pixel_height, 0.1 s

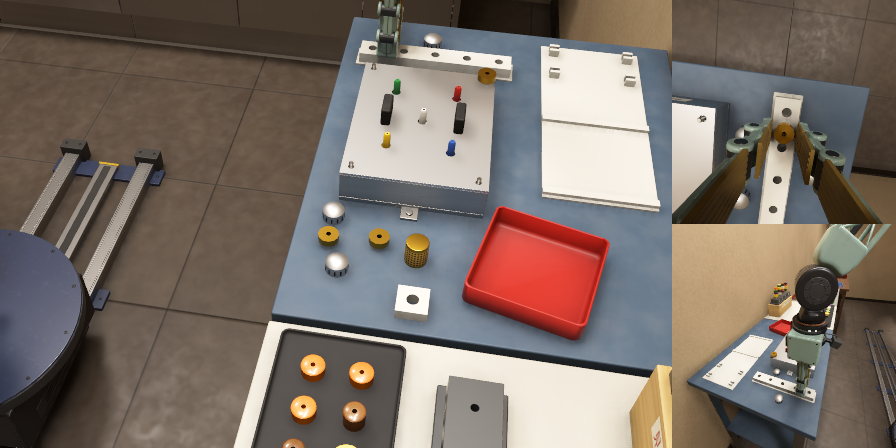R 95 736 1080, 0 100 0, 18 0 98, 34. Camera 782, 1 74 67, 100 -1 0

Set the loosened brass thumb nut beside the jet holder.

R388034046500499500504
